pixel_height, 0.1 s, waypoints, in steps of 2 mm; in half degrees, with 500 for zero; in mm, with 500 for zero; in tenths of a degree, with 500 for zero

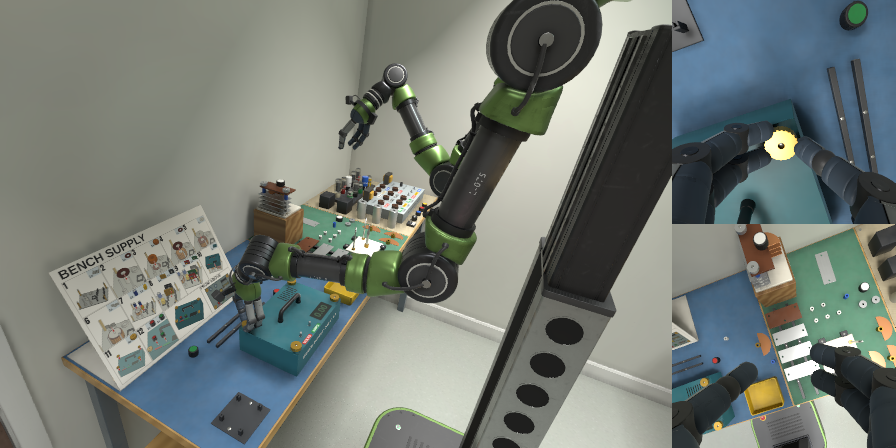R 67 313 1171, -32 93 20, 65 6 76, 42, tips 0 -30 145, 12 29 147, -12 29 146. L -164 658 709, 0 100 -1, -65 1 76, 16, tips 0 17 145, 12 -17 146, -12 -17 146. Base. Camera 1556, 4 46 89, 100 -9 0

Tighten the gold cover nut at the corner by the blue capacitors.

R347143621500500500499t500500500i500500500m500500500 L246319449500591500485t500489496i500507498m500508498 B500500500
